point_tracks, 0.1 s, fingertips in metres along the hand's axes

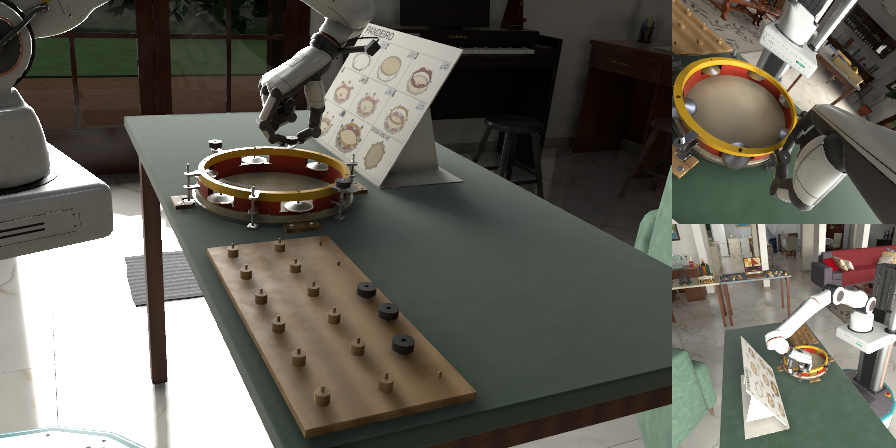R -92 -159 1345, -6 92 38, -86 15 -49, 10, tips 25 44 155, 25 87 156, 9 64 89, -15 60 80, -31 59 72. Base. Camera 426, 6 -92 -38
0: (291.6, 83.9, 1.299)
1: (295.8, 143.0, 1.352)
2: (282.5, 144.3, 1.338)
3 thumb: (0.025, 0.044, 0.155)
4 index: (0.025, 0.087, 0.156)
5 middle: (0.009, 0.064, 0.089)
6 ring: (-0.015, 0.060, 0.080)
7 little: (-0.031, 0.059, 0.072)
base: (0.000, 0.000, 0.000)

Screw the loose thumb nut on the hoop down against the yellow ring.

0: (290.9, 84.4, 1.299)
1: (294.0, 142.9, 1.356)
2: (283.3, 145.7, 1.332)
3 thumb: (0.024, 0.043, 0.155)
4 index: (0.025, 0.089, 0.156)
